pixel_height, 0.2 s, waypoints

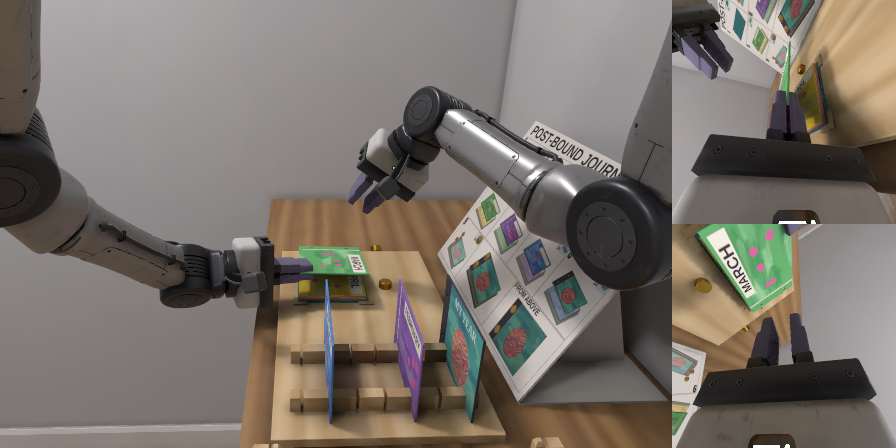R 51 282 810, -55 78 31, -83 -56 -6, 18. L -39 382 753, 95 7 32, -1 99 -16, 2. Base. Camera 452, 1 38 93, 100 -3 0

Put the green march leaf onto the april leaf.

R368202172500500490500 L302264068500500500498
